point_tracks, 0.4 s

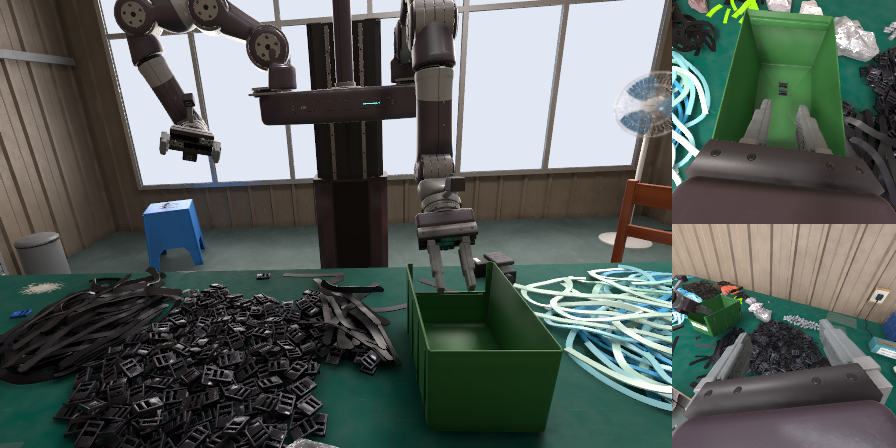R -310 -155 780, 31 43 -85, -91 -10 -39, 94. L 190 94 584, 2 87 -49, -98 11 17, 36. Camera 405, -6 -94 -33
0: (190.9, 137.2, 0.882)
1: (217.6, 154.9, 0.802)
2: (160.4, 145.3, 0.758)
10: (442.1, 217.0, 0.642)
11: (436.2, 283.5, 0.588)
12: (472.4, 280.5, 0.579)

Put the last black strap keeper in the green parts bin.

0: (191.0, 137.0, 0.882)
1: (217.6, 154.8, 0.803)
2: (160.5, 145.2, 0.758)
10: (439.6, 215.8, 0.722)
11: (426.7, 271.3, 0.665)
12: (459.0, 270.7, 0.650)
